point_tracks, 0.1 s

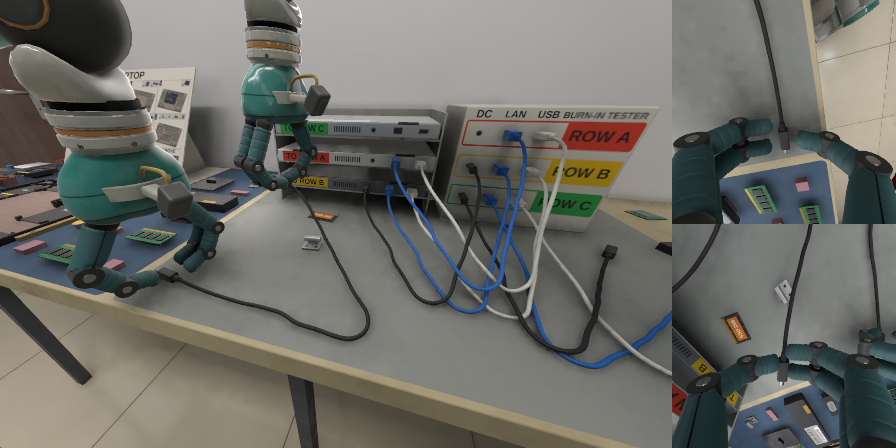R -79 -57 334, -6 86 51, -64 36 -68, 5, tips 0 -13 129, 12 9 130, -12 10 131. L -195 60 265, -6 86 51, -54 40 -74, 22, tips 0 20 129, 12 -19 131, -12 -19 131. Base. Head 0 29. Camera 190, 0 -88 -48
0: (276.1, 91.5, 0.272)
1: (288.6, 182.7, 0.342)
2: (275.3, 186.8, 0.325)
3: (0.000, -0.013, 0.129)
4: (0.012, 0.009, 0.130)
5: (-0.012, 0.010, 0.131)
10: (128.4, 175.7, 0.204)
11: (150.0, 284.3, 0.250)
12: (188.6, 264.0, 0.281)
13: (0.000, 0.020, 0.129)
14: (0.012, -0.019, 0.131)
15: (-0.012, -0.019, 0.131)
base: (0.000, 0.000, 0.000)
head: (-0.001, 0.500)

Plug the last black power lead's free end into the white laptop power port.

0: (276.2, 91.6, 0.273)
1: (287.4, 183.1, 0.341)
2: (276.7, 186.4, 0.327)
3: (0.000, -0.003, 0.123)
4: (0.012, 0.004, 0.126)
5: (-0.012, 0.001, 0.126)
10: (132.4, 185.3, 0.208)
11: (153.0, 290.3, 0.254)
12: (190.9, 269.6, 0.285)
head: (0.001, 0.500)
